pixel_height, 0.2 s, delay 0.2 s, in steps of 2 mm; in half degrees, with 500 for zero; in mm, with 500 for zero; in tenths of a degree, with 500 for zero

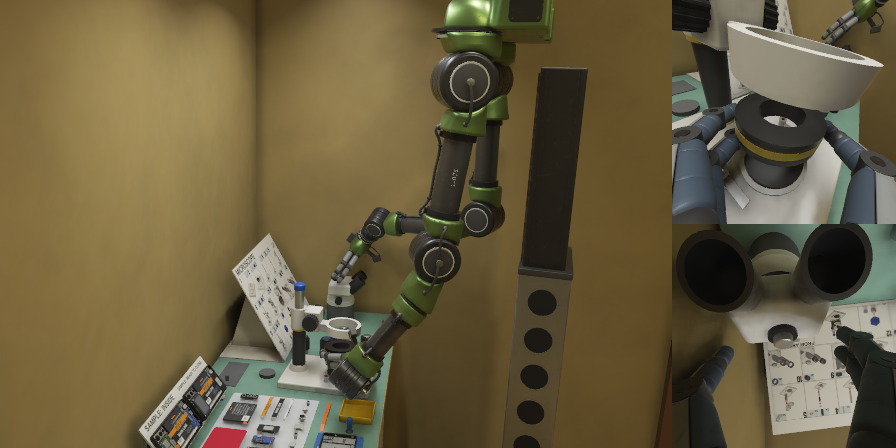R 28 650 2016, -56 83 2, -11 -5 -99, 113, tips 0 -66 145, 12 64 147, -12 64 146. L 38 729 1568, -34 22 92, 93 -10 37, 74, tips 0 47 145, 12 -54 146, -12 -35 147. Base. Camera 1591, 1 23 97, 100 -3 0

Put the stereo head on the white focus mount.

R338276462500500500501t500500500i500501500m500501500 L342351431500500500485t500484499i500522499m500501500 B500500500
